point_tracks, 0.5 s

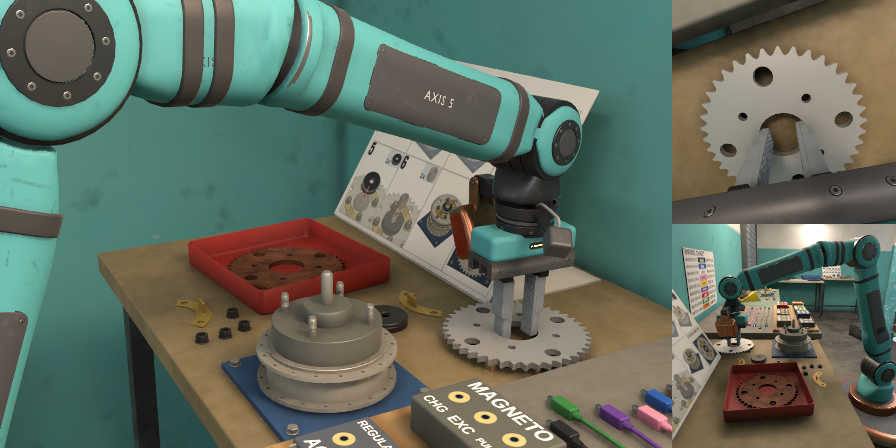R 207 117 960, -1 95 32, -91 12 -38, 27. Base. Camera 438, 0 -95 -32
0: (523.2, 226.1, 0.921)
1: (531.8, 321.2, 0.969)
2: (498.0, 328.2, 0.951)
base: (0.000, 0.000, 0.000)

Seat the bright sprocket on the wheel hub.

0: (526.4, 187.9, 0.908)
1: (541.7, 284.9, 0.959)
2: (493.7, 294.0, 0.934)
